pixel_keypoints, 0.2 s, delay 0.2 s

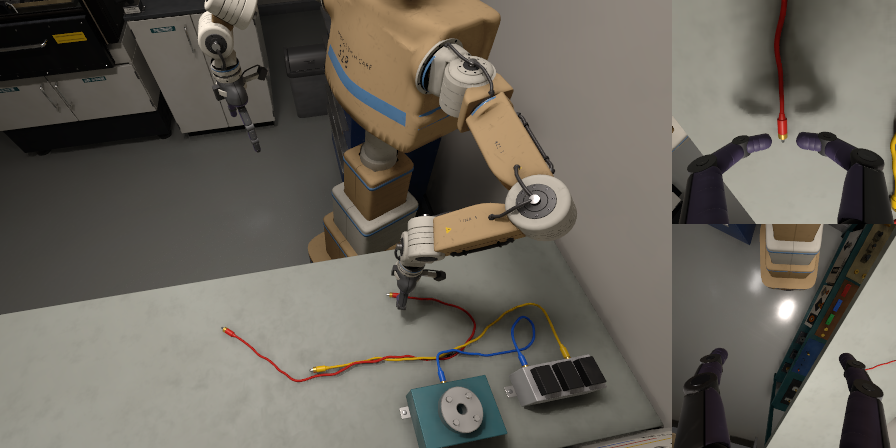R -227 -236 900, 3 55 83, 52 71 -49, 126, tips 0 -74 146, 0 74 147. L 167 179 960, -2 55 83, -12 83 -55, 25, tips 0 21 130, 0 -20 131. Base. Camera 941, -3 -56 -83

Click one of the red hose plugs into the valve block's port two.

R396294500397332500420383500 L568579537560621531560595535t500500500i500499500 B500500500
